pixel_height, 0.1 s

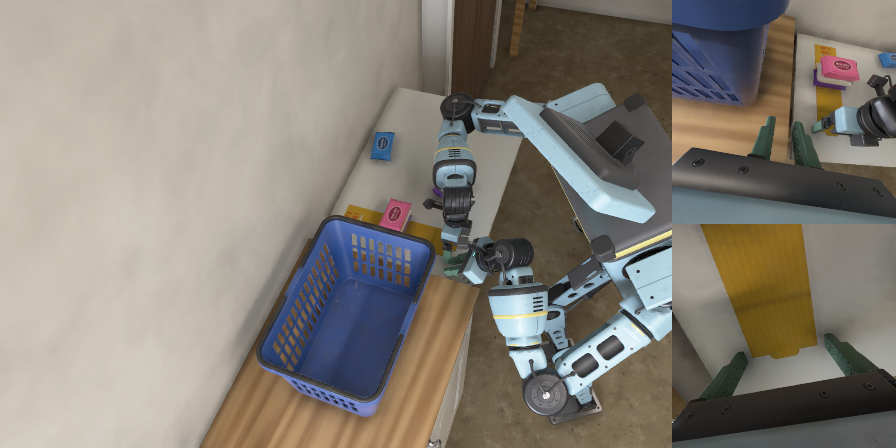R 160 1554 1017, 0 100 0, 39 0 92, 107. L 133 1398 846, -60 73 33, 48 0 88, 25. Base. Camera 1566, -9 81 58, 99 12 0

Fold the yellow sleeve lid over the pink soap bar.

R453243007500500500501 L451265168500500500490 B500500500
